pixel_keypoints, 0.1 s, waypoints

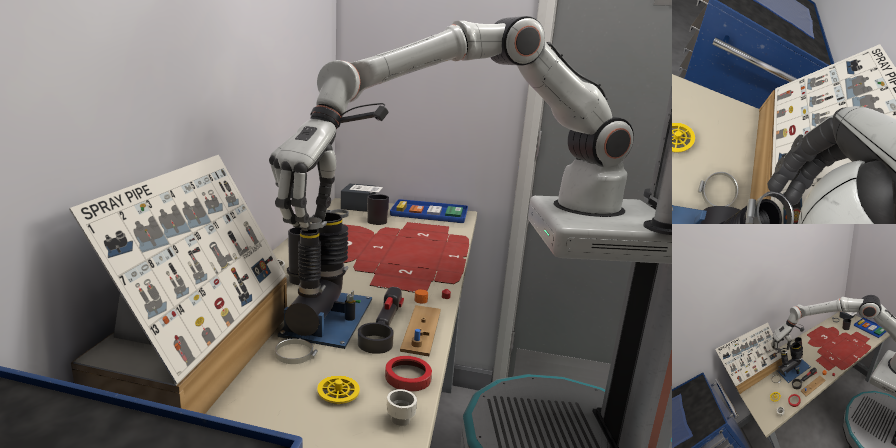R -53 -16 1077, 0 95 32, -61 26 -75, 38, tips 21 35 177, 34 94 178, 9 94 178, -14 60 79, -31 60 72. Base. Camera 586, 1 -95 -32

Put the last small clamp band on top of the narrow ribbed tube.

R472402502479484496466492506t500513497i499494498m500495498r500500500l501499501 B500500500
